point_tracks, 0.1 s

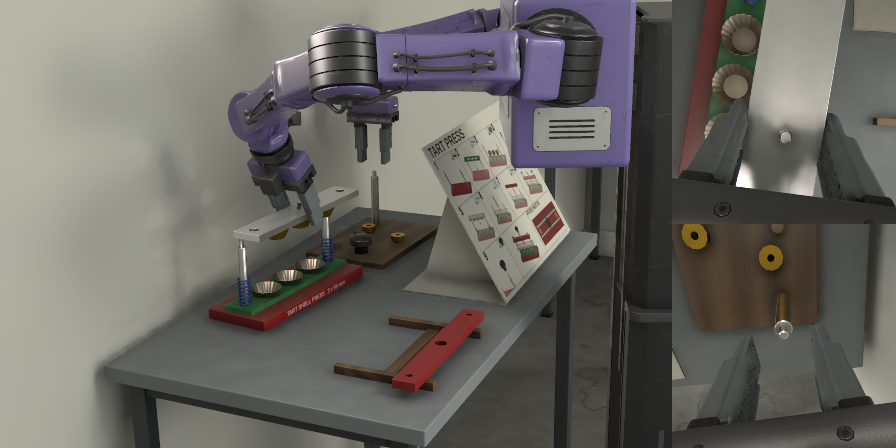R 77 -137 2277, 3 95 30, -91 -9 40, 40. L -60 -19 1864, 29 72 63, 83 14 -54, 52. Base. Camera 723, -4 -95 -30
0: (371.4, 97.2, 2.240)
1: (386.6, 156.5, 2.265)
2: (359.2, 154.4, 2.289)
10: (275.6, 156.8, 1.788)
11: (316.6, 214.4, 1.844)
12: (281.5, 208.7, 1.883)
base: (0.000, 0.000, 0.000)

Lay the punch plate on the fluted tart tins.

0: (371.8, 97.0, 2.240)
1: (386.9, 156.3, 2.265)
2: (359.5, 154.2, 2.288)
10: (272.8, 152.9, 1.802)
11: (310.0, 209.9, 1.862)
12: (280.3, 204.6, 1.895)
